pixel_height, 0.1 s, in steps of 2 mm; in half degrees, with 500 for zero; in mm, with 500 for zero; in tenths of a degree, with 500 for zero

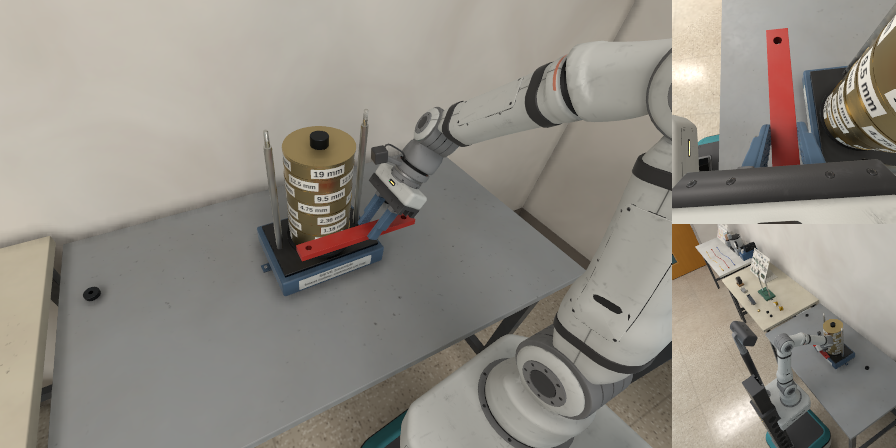R 83 502 500, -49 84 -24, -42 1 91, 31. Base. Camera 1489, 2 70 71, 100 -3 0

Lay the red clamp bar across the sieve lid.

R371204518500500500478
